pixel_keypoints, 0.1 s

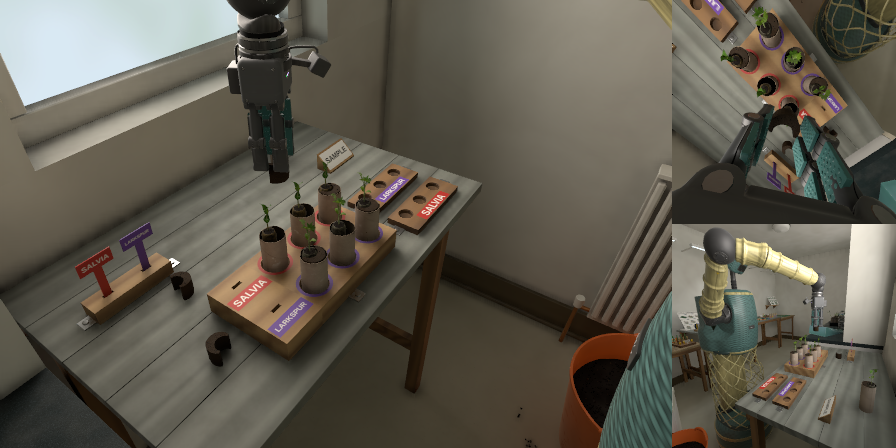R -93 -108 694, 0 78 62, -9 62 -78, 37. Camera 1451, 0 -78 -62

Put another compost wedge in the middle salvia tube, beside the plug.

R451270528462373521451398530
